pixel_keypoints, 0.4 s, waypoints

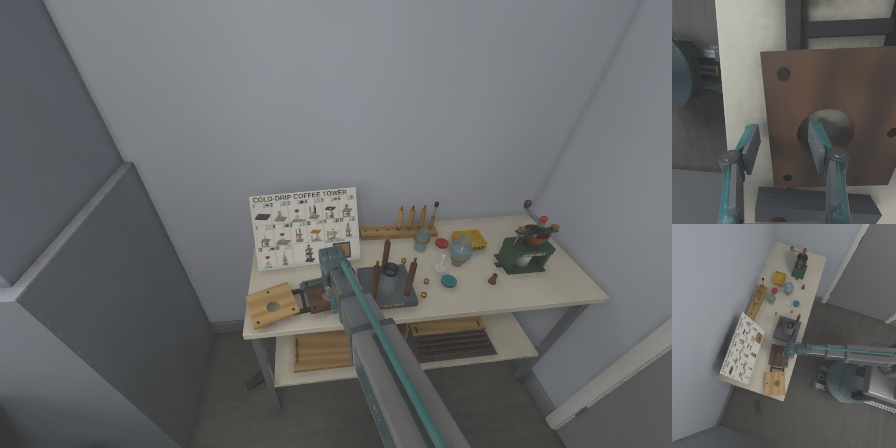R -13 279 1056, 0 77 64, -26 -61 74, 52. Camera 921, 0 -77 -64

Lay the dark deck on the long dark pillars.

R495583501497623512494609490
